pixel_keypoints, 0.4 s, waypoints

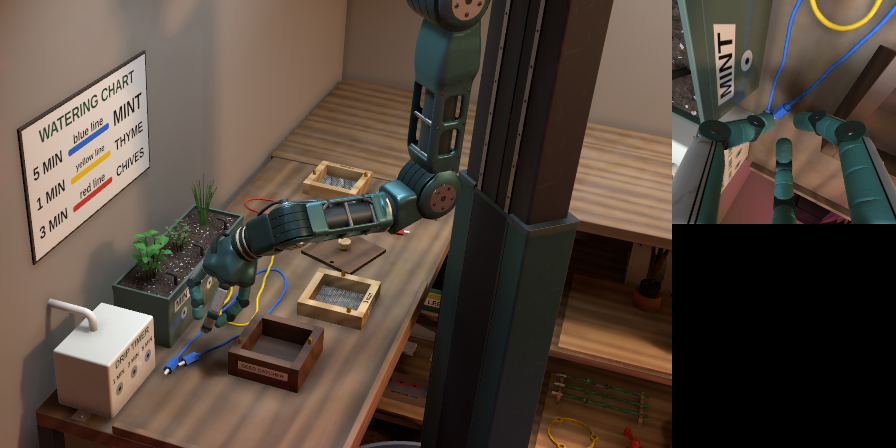R -219 163 1613, -39 85 37, 80 51 -32, 24, tips 0 -20 153, 18 10 152, -17 10 152. Base. Camera 1042, 6 -86 -50

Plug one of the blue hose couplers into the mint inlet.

R388563499361639505382660502t500500500i500500500m500500500 B500500500
